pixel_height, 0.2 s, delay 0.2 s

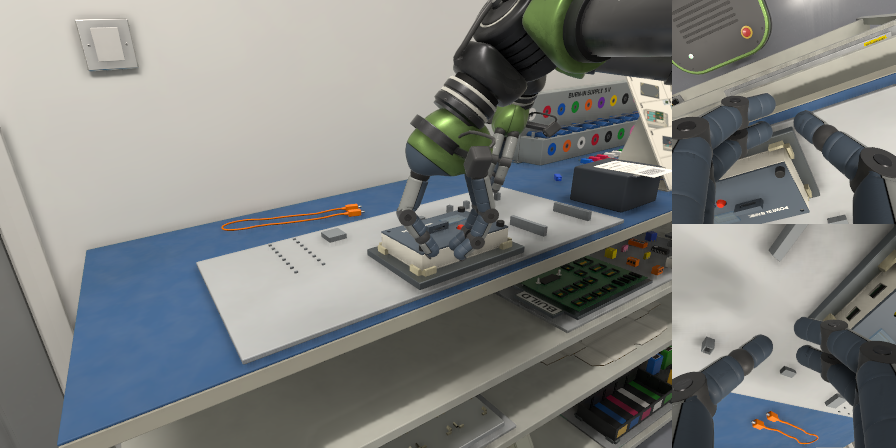R 273 221 741, -30 94 -16, -26 -24 -93, 16, tips 0 -17 145, 12 16 147, -12 16 147. L 114 204 440, 0 100 0, -100 0 -2, 14, tips 0 16 145, 12 -15 147, -12 -15 146. Base. Camera 308, -3 36 93, 100 7 0

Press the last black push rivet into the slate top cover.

R488175068501527501501t500500500i500500500m500499500 L444243104500500500499t500500500i500500500m500499500 B500500500
